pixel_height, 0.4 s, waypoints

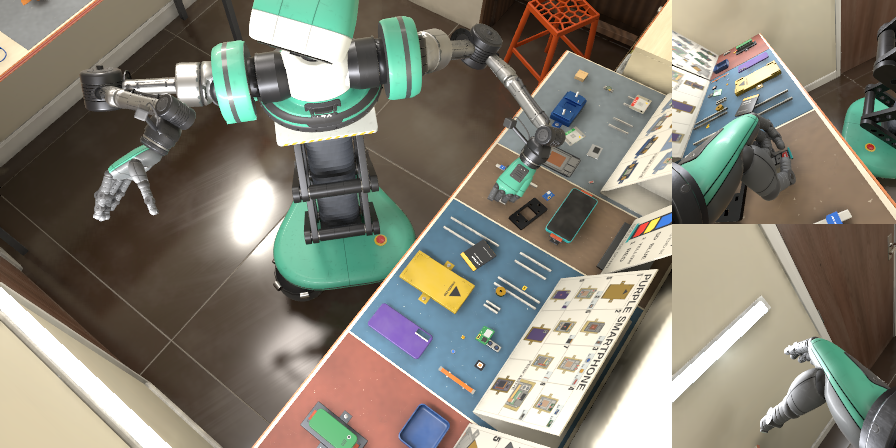R -498 993 581, 3 38 -92, -99 12 2, 96, tips 15 -12 123, 21 106 124, 4 106 125, -13 107 122, -28 104 102. L 330 1444 861, -20 97 15, 61 0 79, 5, tips 18 -33 107, 18 -61 108, 7 -44 72, -10 -41 65, -21 -39 59. Base. Camera 1461, -7 88 47, 100 8 0

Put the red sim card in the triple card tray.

R125210469 L494191018500500500499t500500500i500500500m499500501r500501501l500500501 B500500500
